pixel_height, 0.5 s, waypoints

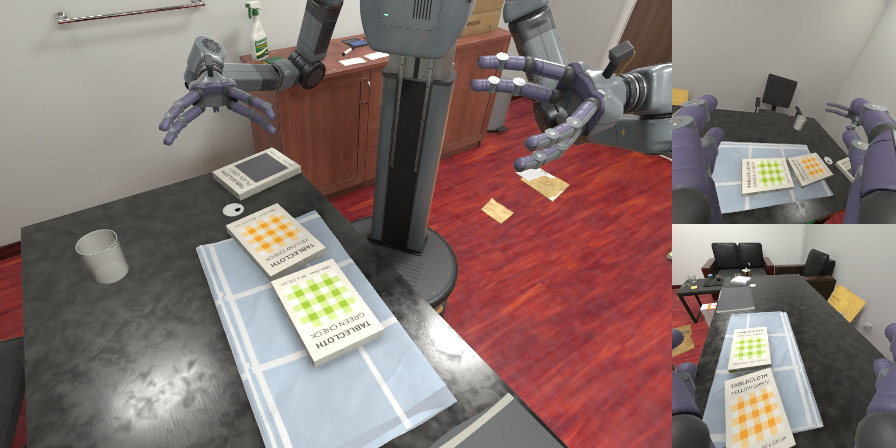R -256 442 836, 28 32 -90, -95 -4 -31, 151, tips 22 -114 156, 22 116 159, -22 116 159, -22 -116 159. L 258 273 586, -98 7 -17, -18 -29 94, 151, tips 22 88 176, 22 -88 176, -22 -88 176, -22 88 176. Camera 784, 0 65 76, 100 0 0

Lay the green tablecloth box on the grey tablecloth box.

R269204228521491506500t500500500i500500500m500500500r500500500 L504110512
